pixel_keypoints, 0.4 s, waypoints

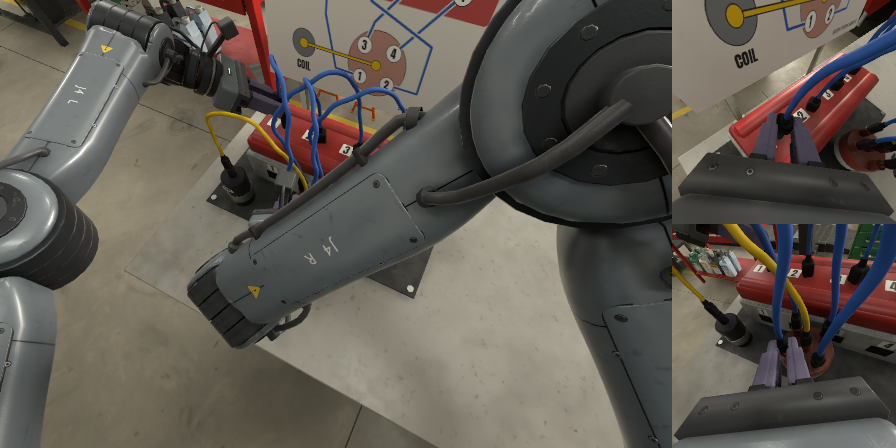R -87 -37 550, -5 -44 90, 100 -6 3, 14. L -120 -244 605, 76 10 64, 24 87 -43, 22. Base. Head -10 64. Camera 635, 0 -44 -90

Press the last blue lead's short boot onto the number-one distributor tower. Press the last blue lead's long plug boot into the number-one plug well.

R446518524448474520459473519 L387306551444342552443333536 B500500500 E499500
